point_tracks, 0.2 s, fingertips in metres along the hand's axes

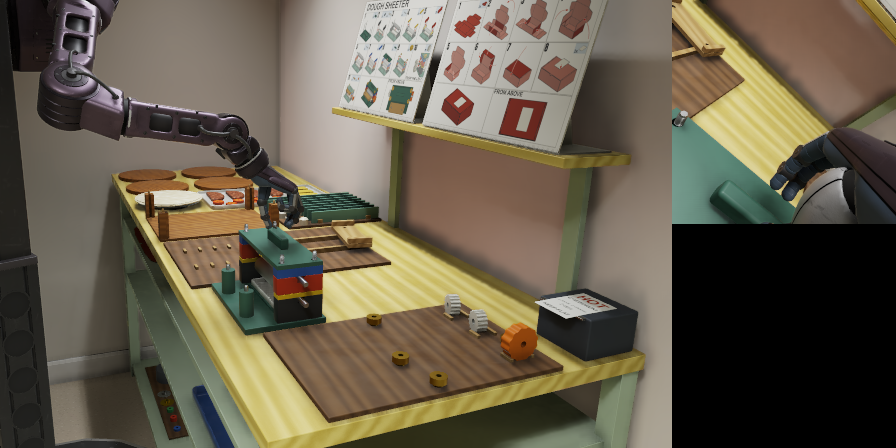R -109 -3 1222, -1 97 25, 92 -8 37, 25, tips 12 20 104, 20 58 105, 5 58 105, -9 35 54, -18 33 50. Base. Camera 486, 3 -96 -26
0: (277.3, 158.7, 1.192)
1: (266.4, 222.2, 1.214)
2: (289.1, 220.2, 1.230)
3 thumb: (0.012, 0.020, 0.104)
4 index: (0.020, 0.058, 0.105)
5 middle: (0.005, 0.058, 0.105)
6 ring: (-0.009, 0.035, 0.054)
7 little: (-0.018, 0.033, 0.050)
base: (0.000, 0.000, 0.000)

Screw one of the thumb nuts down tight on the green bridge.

0: (277.5, 153.6, 1.190)
1: (266.5, 217.3, 1.211)
2: (289.3, 215.4, 1.228)
6 ring: (-0.009, 0.035, 0.055)
7 little: (-0.017, 0.033, 0.050)
